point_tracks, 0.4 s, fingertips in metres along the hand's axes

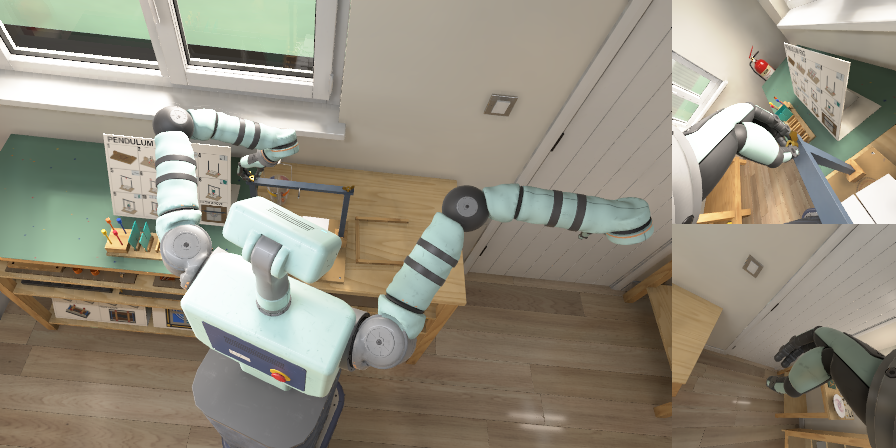R 560 12 1075, -7 53 85, 51 -71 49, 22, tips 12 22 104, 20 56 105, 5 57 105. L -250 -141 1422, -7 53 84, 100 8 3, 7, tips 14 -30 104, 20 -50 105, 5 -49 104. Base. Camera 1486, 7 -53 -84
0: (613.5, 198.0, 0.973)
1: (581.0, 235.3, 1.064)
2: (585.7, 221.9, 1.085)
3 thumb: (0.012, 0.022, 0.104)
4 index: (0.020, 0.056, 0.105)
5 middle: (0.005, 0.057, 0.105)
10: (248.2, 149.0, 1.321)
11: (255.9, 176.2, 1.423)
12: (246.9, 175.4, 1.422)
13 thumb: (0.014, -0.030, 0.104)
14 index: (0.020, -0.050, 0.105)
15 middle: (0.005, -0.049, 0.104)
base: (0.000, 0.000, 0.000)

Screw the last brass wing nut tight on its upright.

0: (612.8, 197.6, 0.973)
1: (580.5, 235.0, 1.064)
2: (585.3, 221.6, 1.084)
3 thumb: (0.013, 0.022, 0.104)
5 middle: (0.006, 0.057, 0.105)
10: (247.6, 148.9, 1.322)
11: (252.8, 178.0, 1.419)
12: (249.2, 173.6, 1.427)
13 thumb: (0.013, -0.038, 0.101)
14 index: (0.019, -0.045, 0.104)
15 middle: (0.005, -0.047, 0.103)
